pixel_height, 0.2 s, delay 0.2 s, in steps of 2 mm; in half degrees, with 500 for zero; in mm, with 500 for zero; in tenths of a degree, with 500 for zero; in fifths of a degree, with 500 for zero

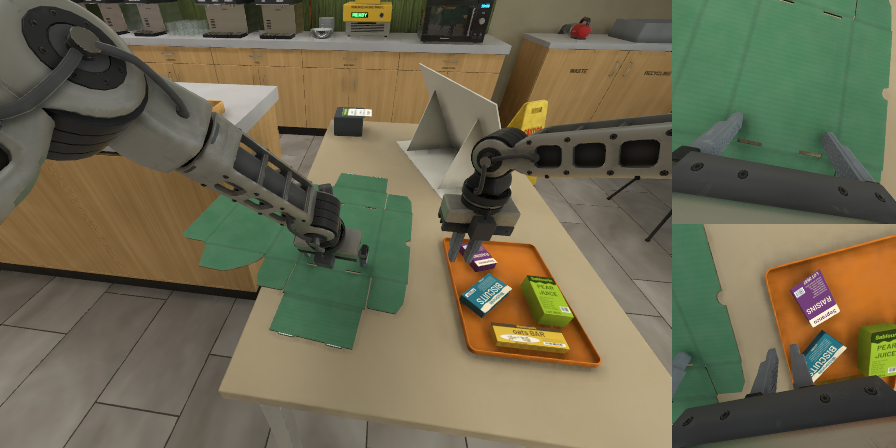R 237 395 382, 0 100 0, 99 0 -12, 18. L -2 442 424, 11 88 47, 97 0 -24, 110. Base. Head 0 40. Camera 1241, 0 64 77, 100 0 0

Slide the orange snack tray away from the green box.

R451268400500500500500 L334258395499500500501 B500500500
